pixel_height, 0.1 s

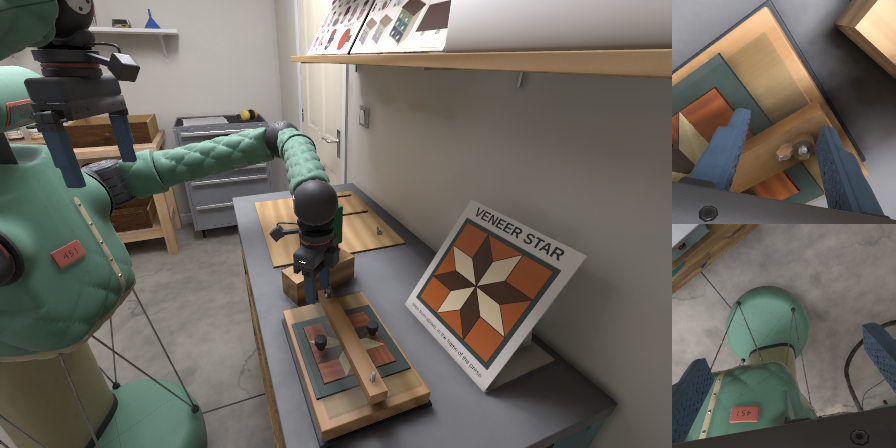R -345 143 470, 0 100 0, -2 0 -100, 110. L -38 454 570, 0 100 0, 44 0 90, 49. Camera 553, 0 45 89, 100 0 0

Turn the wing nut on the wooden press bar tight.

R104165410 L322285106500500500501
